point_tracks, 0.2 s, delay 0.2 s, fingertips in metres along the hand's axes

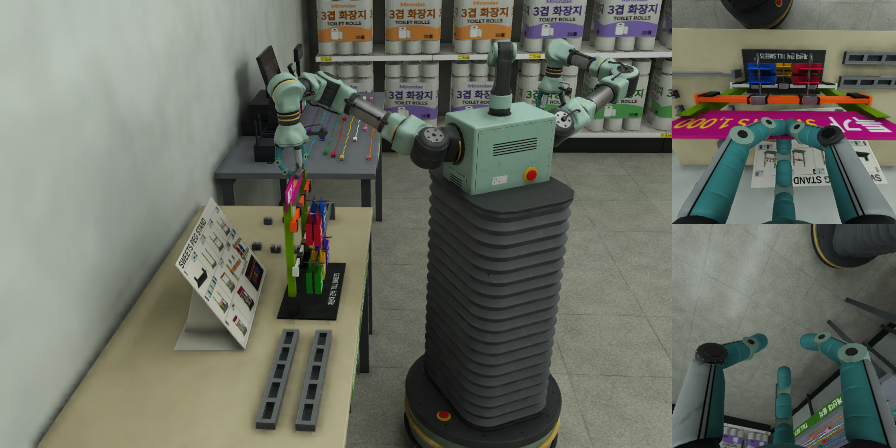R 797 -414 2477, -2 89 46, -100 -6 7, 44, tips 0 -30 147, 26 15 147, -26 15 146. L -113 -140 1831, 9 90 43, 42 36 -83, 0, tips 0 7 146, 4 -1 144, -9 -5 143. Base. Camera 1052, -3 -90 -44
0: (550.8, 82.5, 2.422)
1: (553.9, 114.2, 2.475)
2: (536.6, 113.3, 2.480)
3 thumb: (0.000, -0.030, 0.147)
4 index: (0.026, 0.015, 0.147)
5 middle: (-0.026, 0.015, 0.146)
10: (289.6, 131.9, 1.779)
11: (296.1, 174.0, 1.823)
12: (293.5, 171.9, 1.839)
13 thumb: (0.000, 0.007, 0.146)
14 index: (0.004, -0.001, 0.144)
15 middle: (-0.009, -0.005, 0.143)
base: (0.000, 0.000, 0.000)

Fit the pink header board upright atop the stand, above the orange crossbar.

0: (550.8, 82.5, 2.422)
1: (553.9, 114.2, 2.475)
2: (536.7, 113.3, 2.480)
4 index: (0.026, 0.015, 0.146)
5 middle: (-0.026, 0.016, 0.147)
10: (289.6, 132.2, 1.779)
11: (296.1, 174.2, 1.823)
12: (293.4, 172.1, 1.840)
13 thumb: (0.000, 0.009, 0.146)
14 index: (0.006, -0.001, 0.144)
15 middle: (-0.011, -0.006, 0.143)
